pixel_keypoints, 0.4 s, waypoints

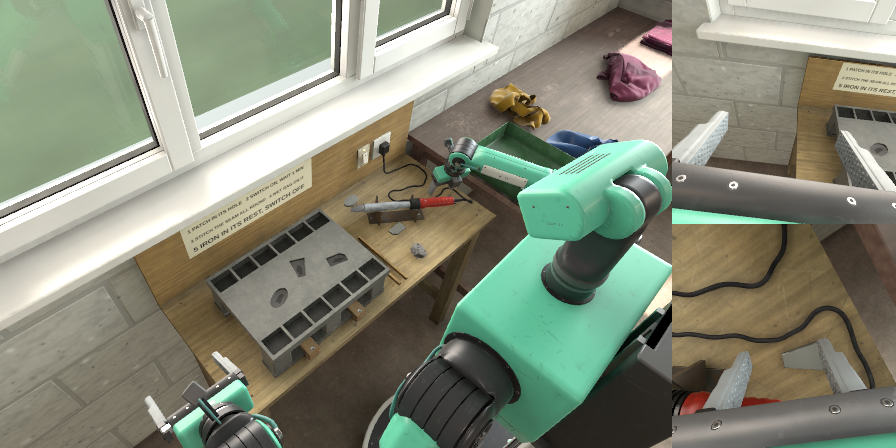R 358 -120 1561, -12 45 89, 93 -25 25, 68. L -246 259 753, -64 -23 74, 74 -45 50, 110. Base. Camera 1155, 3 -65 -76

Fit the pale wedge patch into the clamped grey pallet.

R619427518597461515619454515 L383792500 B500500500
